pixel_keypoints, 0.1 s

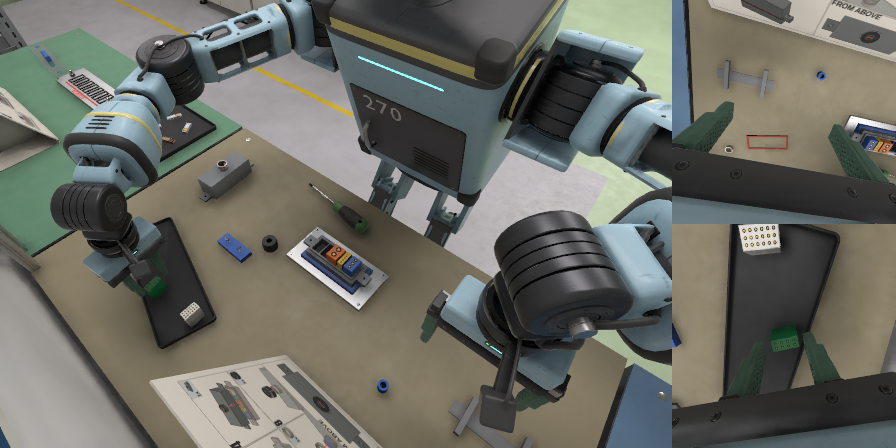R -354 105 685, 0 62 78, -53 67 -53, 44. L 162 166 426, 1 62 78, -76 -50 41, 110. Base. Camera 1504, -1 -62 -78

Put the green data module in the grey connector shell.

R288532519329568515303605516 L672646500 B500500500
